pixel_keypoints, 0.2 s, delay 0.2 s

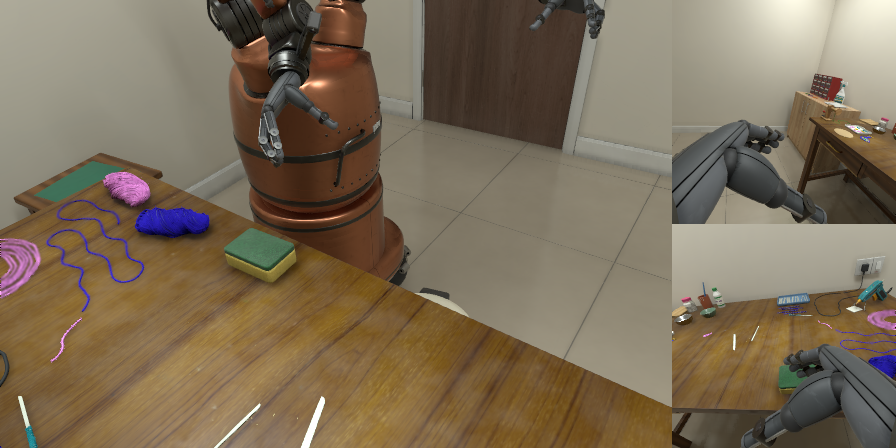R -46 -127 745, 59 79 -16, -79 52 -32, 81, tips 13 -10 103, 18 89 104, 3 90 105, -11 90 102. L 408 -357 897, -44 84 -31, -79 -20 58, 81, tips 13 10 103, 18 -89 104, 3 -89 105, -11 -90 102. Camera 1241, -9 -81 -58

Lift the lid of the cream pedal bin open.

R465341596530396573481449613 L744139500
